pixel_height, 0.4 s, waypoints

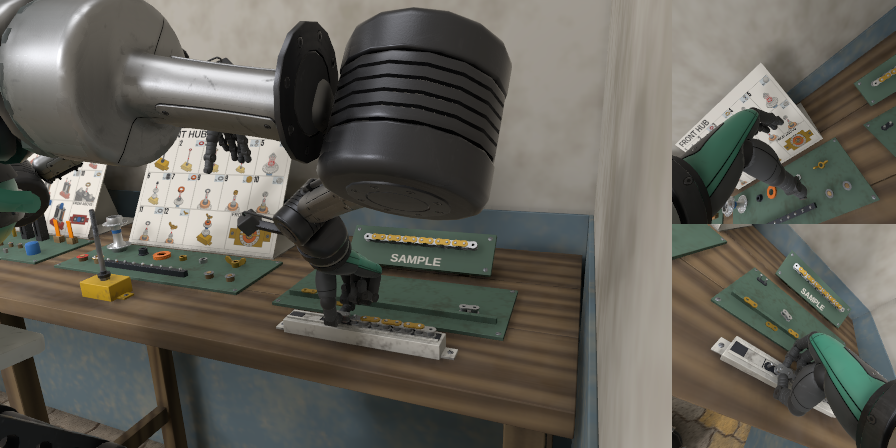R -10 347 686, -1 100 0, 46 1 89, 2, tips 18 35 106, 19 58 108, 6 45 62, -10 43 56, -22 41 51. L -218 147 989, 0 100 0, -43 0 -90, 96, tips 15 12 123, 21 -106 124, 4 -106 125, -13 -107 122, -28 -104 102. Base. Camera 370, -2 28 96, 100 6 0

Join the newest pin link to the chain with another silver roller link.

R342322021500499500498t501506497i501493497m500499501r500500500l500500500 L227161223 B500500500
